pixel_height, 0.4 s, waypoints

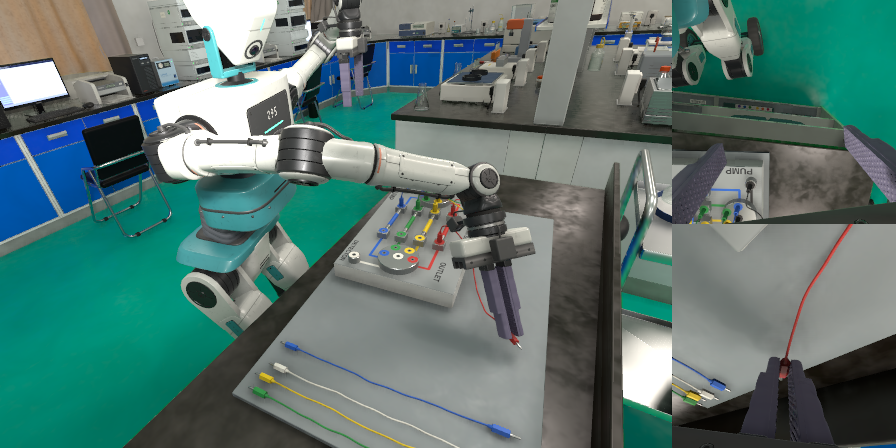R 256 501 429, 14 82 -56, 97 0 23, 11. L 33 252 1143, 0 100 0, 31 0 95, 128. Base. Camera 558, -4 52 85, 100 8 0

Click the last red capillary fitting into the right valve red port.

R465262137519531501489 L353096305 B500500500
